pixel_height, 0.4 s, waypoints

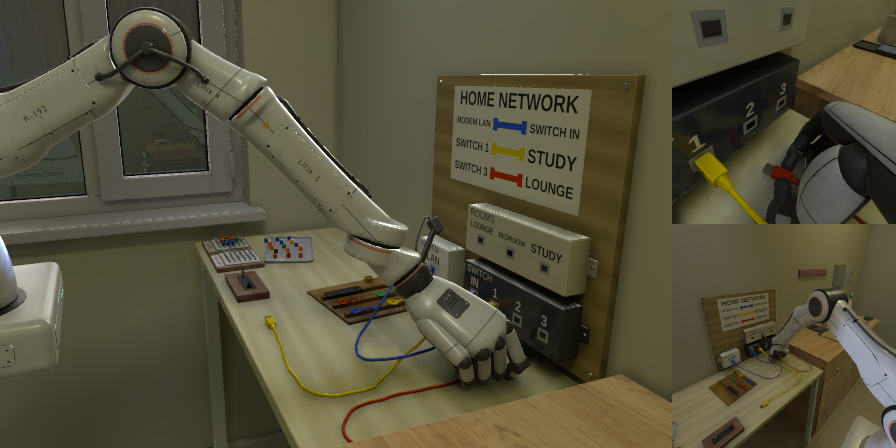R 247 465 818, 33 89 30, 65 1 -76, 1, tips 25 51 153, 26 83 155, 9 63 90, -14 59 81, -31 59 73. Base. Camera 462, 0 26 97, 100 0 0

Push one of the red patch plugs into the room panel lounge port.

R489369000500500500499t502512495i503489495m500501499r499502499l500500500 B500500500
